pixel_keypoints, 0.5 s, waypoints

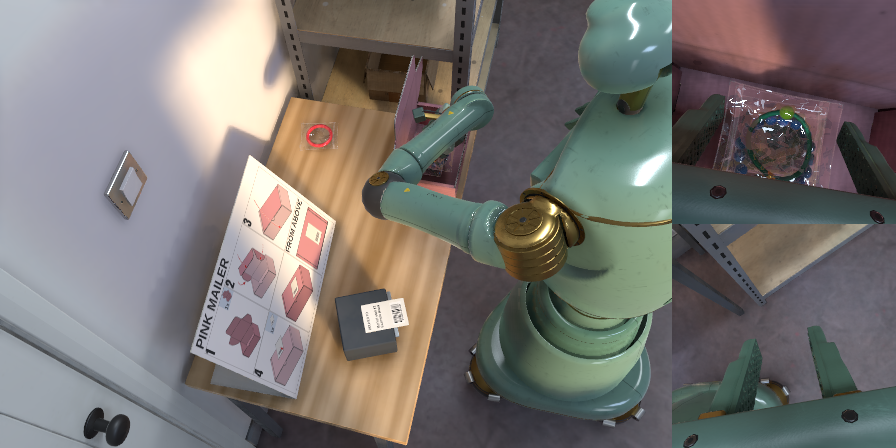R 594 -263 1670, -30 10 95, 61 -75 27, 40. L 206 -180 1590, -37 30 88, 27 -87 41, 94. Base. Camera 2153, -12 -45 -88

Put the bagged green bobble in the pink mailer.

R770322500 L612353500592352502579419498 B500500500
